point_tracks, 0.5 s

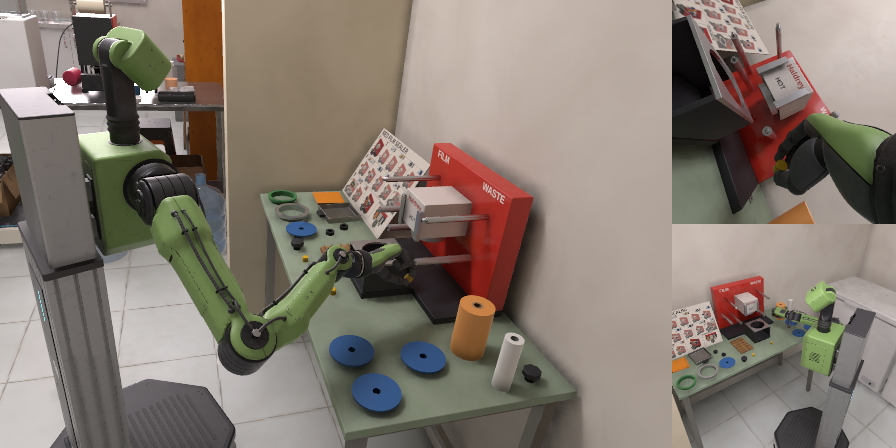R 176 130 1225, 70 62 36, 51 -78 36, 9, tips 15 34 123, 24 59 125, 7 57 125, -10 43 56. Base. Camera 775, 8 -89 -44
0: (373.6, 246.4, 1.182)
1: (403.4, 280.3, 1.219)
2: (408.7, 270.7, 1.230)
3: (0.015, 0.034, 0.123)
4: (0.024, 0.059, 0.125)
5: (0.007, 0.057, 0.125)
6: (-0.010, 0.043, 0.056)
base: (0.000, 0.000, 0.000)

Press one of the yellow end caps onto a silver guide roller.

0: (364.4, 255.8, 1.224)
1: (404.5, 266.4, 1.272)
2: (403.8, 259.2, 1.281)
3: (0.017, 0.047, 0.119)
4: (0.022, 0.049, 0.122)
5: (0.006, 0.052, 0.122)
6: (-0.010, 0.043, 0.055)
